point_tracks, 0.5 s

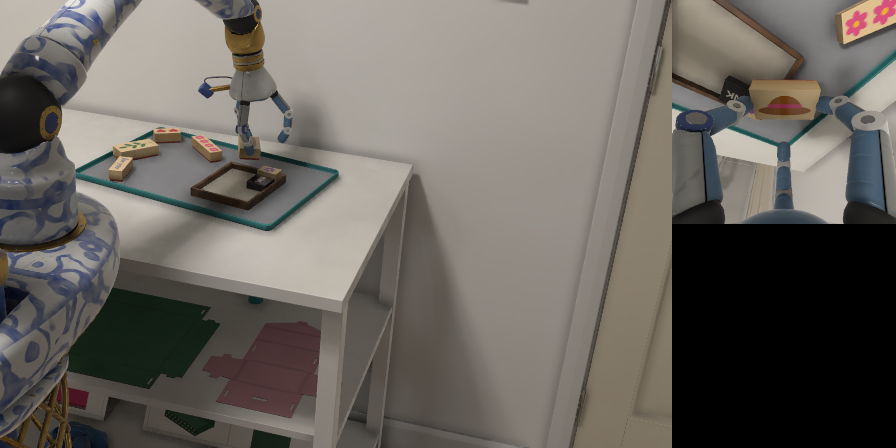R -149 -167 1903, 10 89 45, 38 -45 81, 74, tips 0 -46 146, 40 25 147, -36 21 146. Base. Camera 1562, 7 -89 -44
0: (250.6, 80.1, 1.849)
1: (248.6, 147.4, 1.865)
2: (269.6, 129.3, 1.941)
3: (0.000, -0.046, 0.146)
4: (0.040, 0.025, 0.147)
5: (-0.036, 0.021, 0.146)
base: (0.000, 0.000, 0.000)

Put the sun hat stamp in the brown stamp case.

0: (244.2, 88.3, 1.819)
1: (238.2, 154.7, 1.840)
2: (271.6, 142.9, 1.884)
3: (0.000, -0.043, 0.146)
4: (0.036, 0.019, 0.146)
5: (-0.037, 0.021, 0.146)
base: (0.000, 0.000, 0.001)
